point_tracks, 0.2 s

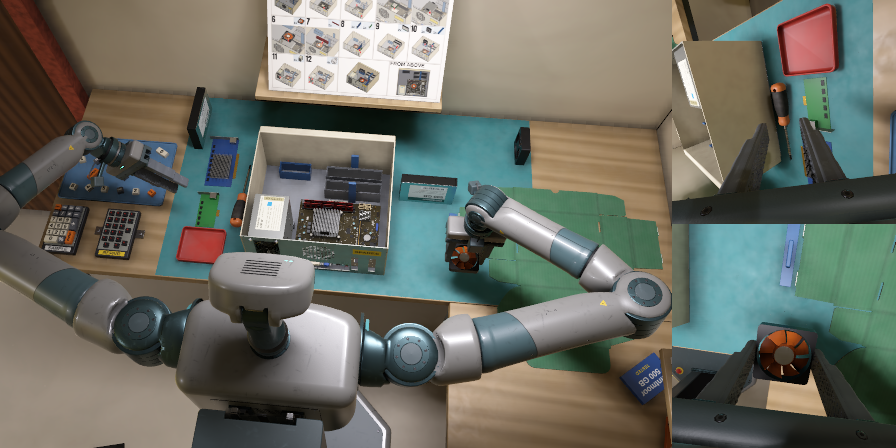R 313 81 1547, 0 46 89, 100 8 -4, 69. L -407 -102 1636, 71 38 59, -70 26 67, 40. Base. Camera 2401, -1 -45 -89
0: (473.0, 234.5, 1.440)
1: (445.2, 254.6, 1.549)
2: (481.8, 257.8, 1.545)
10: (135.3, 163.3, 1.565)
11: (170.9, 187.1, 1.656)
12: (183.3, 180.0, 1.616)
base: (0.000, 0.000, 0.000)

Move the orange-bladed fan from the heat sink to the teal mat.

0: (483.4, 252.4, 1.484)
1: (457.9, 270.8, 1.593)
2: (489.6, 273.5, 1.589)
10: (135.3, 163.3, 1.565)
11: (170.9, 187.1, 1.656)
12: (183.4, 180.0, 1.616)
